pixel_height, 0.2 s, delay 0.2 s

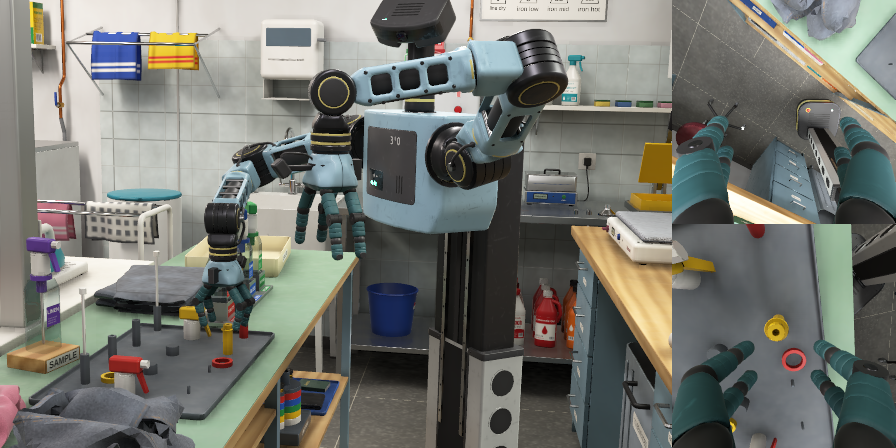R -230 510 1787, 1 100 1, 93 -1 -37, 61, tips 18 -38 131, 19 39 131, -19 38 131, -19 -39 131. L -6 237 1262, 0 100 0, -44 0 90, 112, tips 19 66 131, 19 -66 131, -19 -66 131, -19 66 131. Base. Camera 599, 0 16 99, 100 -2 0

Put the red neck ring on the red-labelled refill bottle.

R221346045500475501501t500500500i500500500m500500500r500499500 L328241362500500500500
